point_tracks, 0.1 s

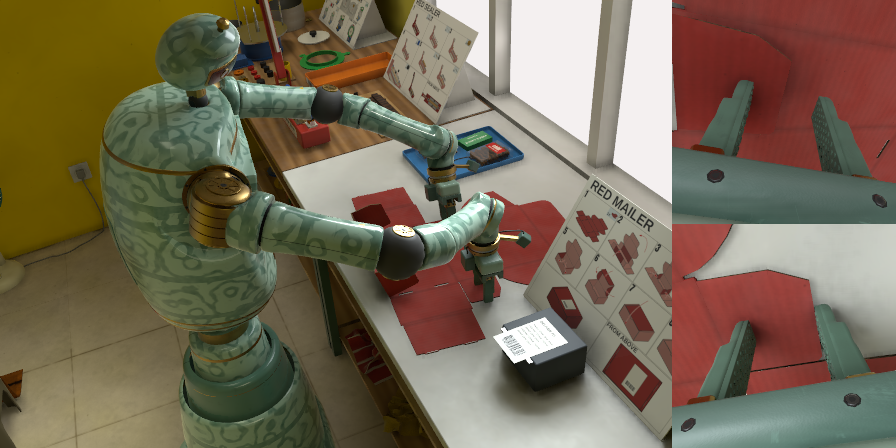R 324 141 1546, 14 77 62, 20 59 -78, 47. L 278 6 1716, 18 94 30, 14 28 -95, 47. Base. Camera 1845, -13 -81 -58
0: (482.1, 246.3, 1.471)
1: (477.0, 277.4, 1.572)
2: (488.2, 297.6, 1.519)
10: (442.1, 178.5, 1.680)
11: (453.1, 229.4, 1.684)
12: (444.9, 221.8, 1.748)
base: (0.000, 0.000, 0.000)

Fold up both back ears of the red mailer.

0: (480.3, 244.4, 1.477)
1: (475.0, 274.3, 1.579)
2: (485.8, 294.6, 1.529)
10: (442.3, 180.2, 1.683)
11: (453.2, 231.1, 1.686)
12: (445.1, 223.7, 1.749)
